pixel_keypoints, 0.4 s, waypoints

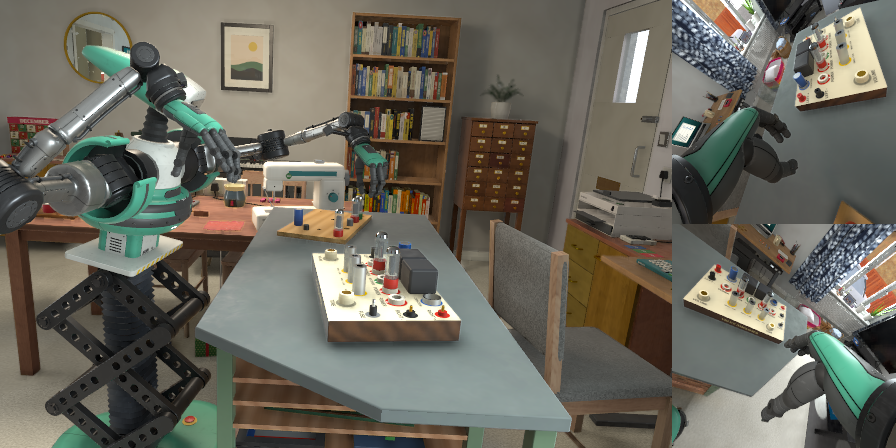R -248 -97 940, -4 97 24, 99 8 -14, 96, tips 15 -12 123, 21 106 124, 4 106 125, -13 107 122, -28 104 102. L 91 -95 1434, -3 97 22, -60 -20 77, 35, tips 15 -22 125, 24 -72 126, 7 -71 125, -10 -40 66, -22 -39 59. Base. Camera 433, 5 -97 -24

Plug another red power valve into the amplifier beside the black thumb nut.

R368327500341421500398426500 L527386602521440598528443603t500500500i500500500m500500501l500500500 B500500500
